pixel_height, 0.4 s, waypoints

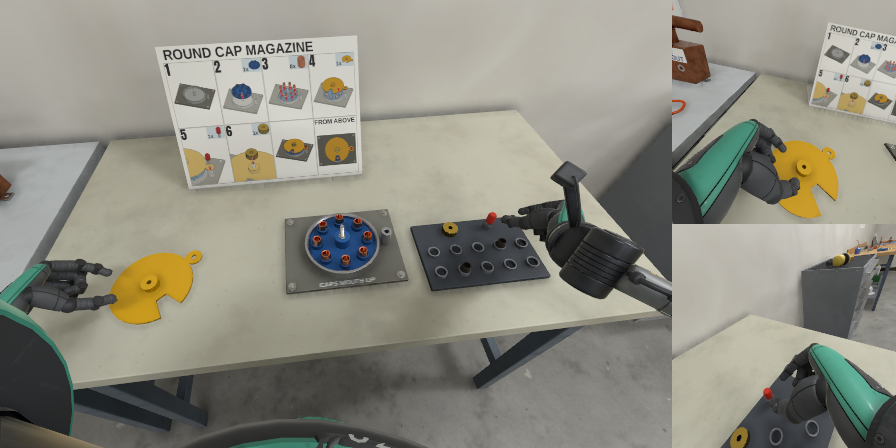R 323 433 370, -31 71 63, 90 -1 44, 15, tips 15 26 124, 15 67 126, 6 44 74, -10 40 66, -22 39 60. L -391 468 253, 61 70 37, 52 -1 -85, 27, tips 15 -18 125, 15 -76 126, 6 -43 74, -10 -40 66, -21 -39 60. Base. Head 13 49. Camera 532, -1 77 63, 100 1 0

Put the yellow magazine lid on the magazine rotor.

R510217083500500500499t500499500i499499500m500500500r500500500l500500499 L103284064500500500499i500500500m500500500r500500500l500500500 B500500500
